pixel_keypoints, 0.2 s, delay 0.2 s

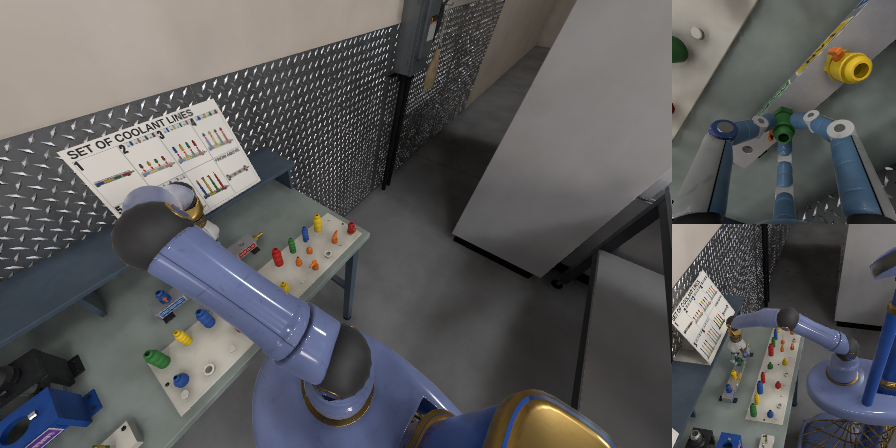R -394 101 807, 0 68 73, -89 -33 30, 20, tips 0 -18 145, 16 8 145, -16 10 146. Base. Camera 730, 0 -67 -74

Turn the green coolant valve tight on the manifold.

R365508500379549498380540503t500515493i480491489m519487488 B500500500
